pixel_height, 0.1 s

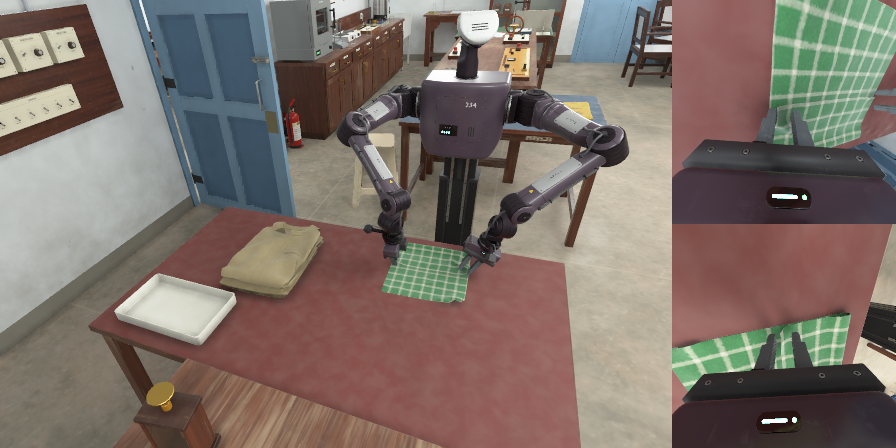R 151 903 1123, 12 95 28, 33 -31 89, 22. L 379 904 1049, -39 91 16, -85 -42 30, 22. Base. Camera 932, -4 55 83, 100 7 0

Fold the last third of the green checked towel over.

R394256047500500500500 L470265044
